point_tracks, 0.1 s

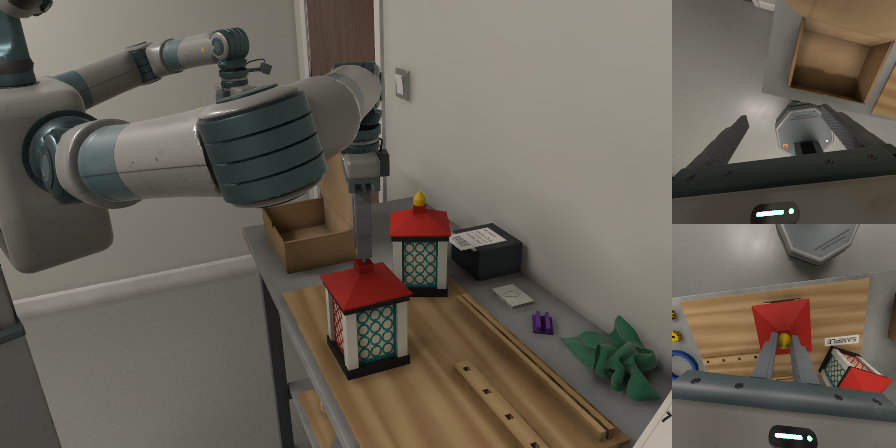R 44 36 929, 6 91 40, -7 -40 92, 23. L -233 -182 1423, 5 91 40, 64 28 -72, 128. Base. Camera 633, -5 -91 -40
0: (359.0, 175.9, 0.881)
1: (363.5, 251.0, 0.910)
2: (360.6, 239.7, 0.949)
10: (236.5, 102.9, 1.375)
11: (258.3, 156.4, 1.370)
12: (227.5, 145.2, 1.476)
base: (0.000, 0.000, 0.000)

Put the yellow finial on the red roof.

0: (358.7, 177.6, 0.881)
1: (362.9, 251.3, 0.914)
2: (360.6, 242.5, 0.945)
10: (236.5, 102.9, 1.375)
11: (258.3, 156.4, 1.370)
12: (227.6, 145.3, 1.476)
